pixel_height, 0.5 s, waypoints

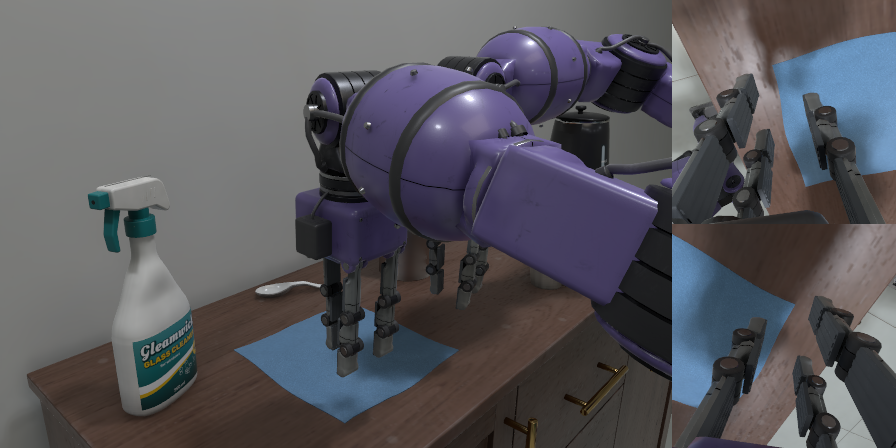R 149 314 696, -1 100 1, 87 2 -49, 31. L 11 319 560, -1 100 2, -68 -2 74, 34. Camera 419, -1 32 95, 100 2 0

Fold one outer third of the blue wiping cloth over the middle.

R442325047500523502499 L356374047500498500500
